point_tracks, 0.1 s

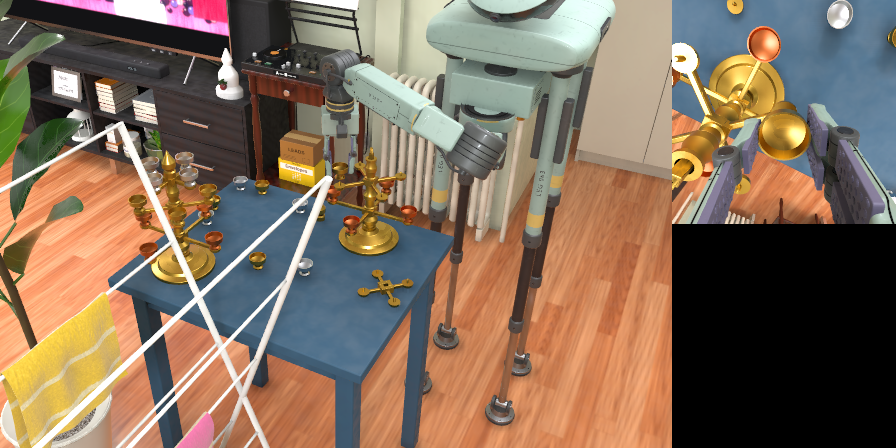R 9 -139 1667, 0 83 56, -100 3 -4, 38. Base. Camera 1044, 0 -83 -56
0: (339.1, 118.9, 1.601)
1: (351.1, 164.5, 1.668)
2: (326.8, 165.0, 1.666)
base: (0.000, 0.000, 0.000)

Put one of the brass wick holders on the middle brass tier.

0: (339.0, 120.7, 1.604)
1: (343.2, 166.3, 1.671)
2: (334.3, 166.4, 1.671)
